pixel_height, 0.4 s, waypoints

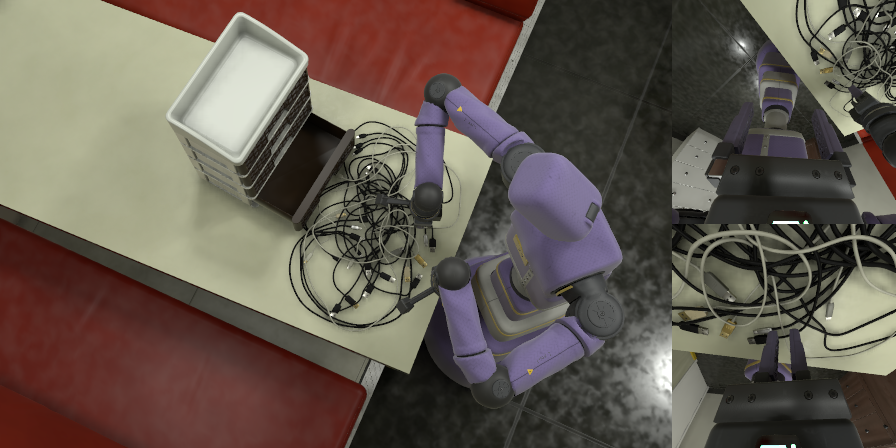R 156 1833 537, -1 100 0, 7 0 100, 13. L 182 1650 328, 0 100 0, -35 0 94, 68. Camera 1883, -2 96 28, 100 2 0

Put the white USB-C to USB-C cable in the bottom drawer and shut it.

R420225025499488500500 L442292233
